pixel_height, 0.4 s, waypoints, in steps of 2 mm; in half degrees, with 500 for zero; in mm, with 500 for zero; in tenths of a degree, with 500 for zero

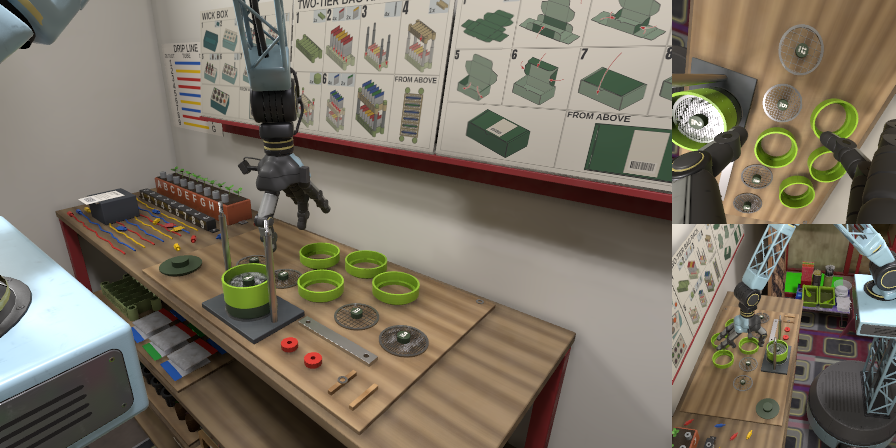R -113 363 851, 2 100 4, 46 -4 89, 98, tips 0 -61 176, 30 125 157, 0 60 178, -30 124 157. Base. Camera 1275, -1 38 93, 100 2 0

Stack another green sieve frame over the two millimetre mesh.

R318237425505447499528t500486500i500499500m500513500r500500500 B500500500
